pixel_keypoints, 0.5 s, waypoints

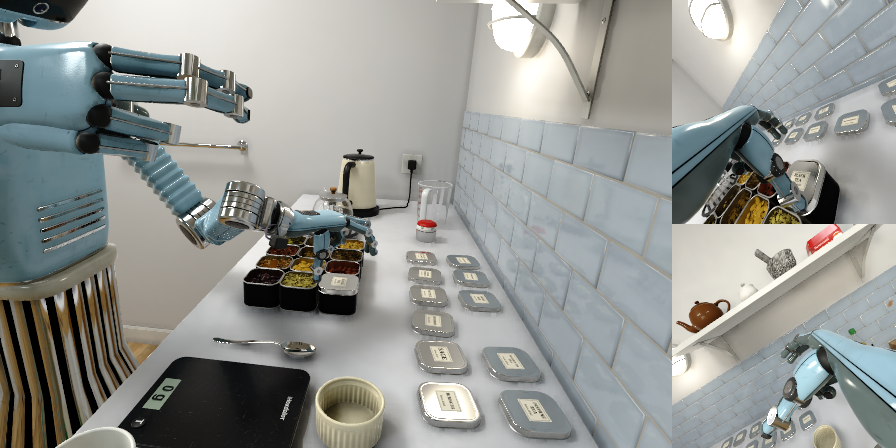R -147 -111 381, 44 3 90, 90 4 -44, 108, tips 16 23 126, 26 155 127, 7 155 127, -9 63 71, -21 61 63. L 17 75 803, 19 88 43, -82 38 -43, 108, tips 16 -23 126, 26 -155 127, 7 -155 127, -9 -63 72, -21 -61 63. Camera 415, 3 -95 -30

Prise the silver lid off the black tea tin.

R211249500t500500500i499500500r499500500l500500500 L494490506479590505530550505t500500500i500500500r500500500l500500501
